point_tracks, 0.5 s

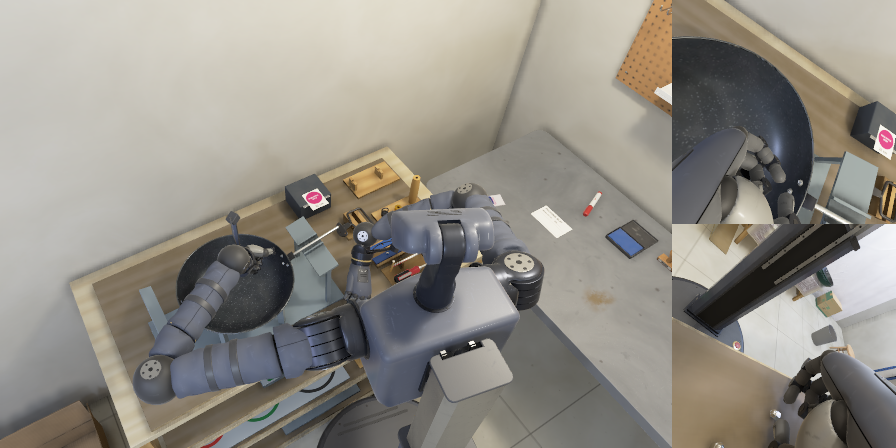R 55 237 1677, -32 65 69, 16 76 -63, 8, tips 17 31 106, 17 65 108, 6 44 69, -9 41 62, -21 40 57. L -181 76 1494, 68 -4 74, 72 -14 -67, 4, tips 18 -33 106, 18 -61 107, 7 -43 74, -10 -40 66, -21 -39 60. Base. Camera 1478, 2 -62 -78
0: (367.4, 278.6, 1.595)
1: (352.2, 297.7, 1.686)
2: (353.9, 305.6, 1.668)
3: (0.017, 0.031, 0.106)
4: (0.017, 0.065, 0.108)
5: (0.006, 0.044, 0.069)
6: (-0.009, 0.041, 0.062)
7: (-0.021, 0.040, 0.057)
10: (231.2, 254.9, 1.406)
11: (270.4, 250.8, 1.486)
12: (264.7, 251.7, 1.502)
13: (0.018, -0.033, 0.106)
14: (0.018, -0.061, 0.107)
15: (0.007, -0.043, 0.074)
16: (-0.010, -0.040, 0.066)
17: (-0.021, -0.039, 0.060)
base: (0.000, 0.000, 0.000)

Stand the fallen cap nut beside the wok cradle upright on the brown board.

0: (372.8, 271.8, 1.575)
1: (354.6, 292.2, 1.661)
2: (353.6, 299.2, 1.641)
4: (0.018, 0.063, 0.108)
5: (0.007, 0.043, 0.074)
6: (-0.010, 0.041, 0.065)
7: (-0.022, 0.039, 0.059)
10: (231.2, 254.9, 1.406)
11: (270.5, 250.8, 1.486)
12: (264.8, 251.7, 1.502)
15: (0.007, -0.043, 0.073)
16: (-0.010, -0.040, 0.065)
